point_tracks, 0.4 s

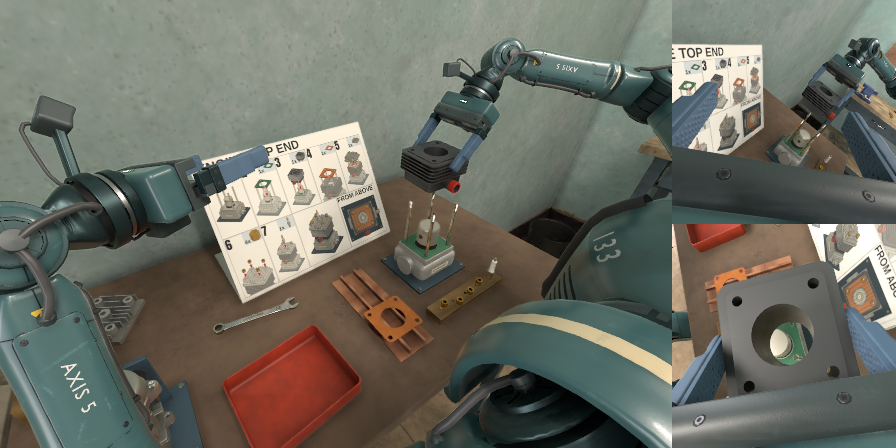R 204 -141 631, -54 82 21, -49 -50 71, 98. L -140 -77 381, 48 -46 75, 85 3 -53, 110. Base. Camera 525, -2 -81 -58
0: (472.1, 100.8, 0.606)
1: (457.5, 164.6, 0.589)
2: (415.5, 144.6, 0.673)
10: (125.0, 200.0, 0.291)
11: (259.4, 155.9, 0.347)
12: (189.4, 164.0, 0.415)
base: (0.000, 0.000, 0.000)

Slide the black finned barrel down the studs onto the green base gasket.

0: (476.6, 114.4, 0.590)
1: (462.2, 179.3, 0.575)
2: (420.3, 159.8, 0.648)
10: (124.8, 200.3, 0.291)
11: (259.4, 156.0, 0.346)
12: (189.2, 164.1, 0.414)
